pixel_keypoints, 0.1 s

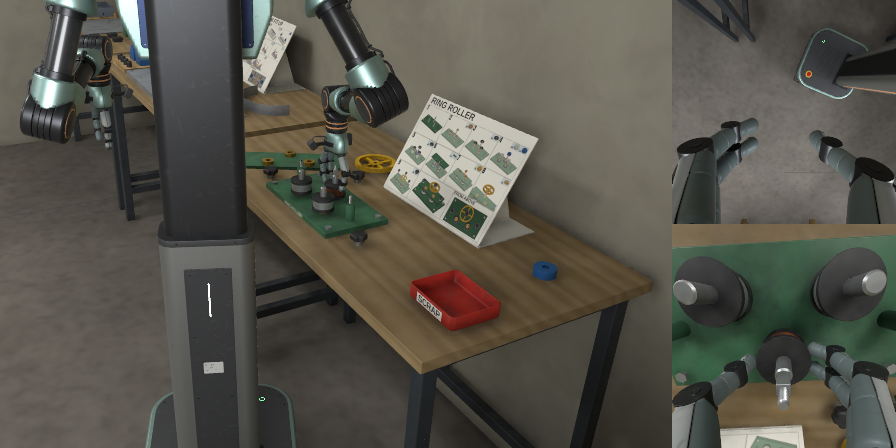R -3 -117 1937, -3 89 45, -49 -40 77, 55, tips 0 -39 146, 12 34 147, -12 34 147. L -605 -224 1852, -3 89 45, 44 41 -79, 55, tips 0 37 145, 12 -35 147, -12 -36 147. Base. Camera 1687, 3 -89 -45

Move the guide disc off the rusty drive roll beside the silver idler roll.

R499374500503441504493430496t500522495i500488497m500487497 L265306500273380498268364502t500501500i500499500m500500500 B500500500
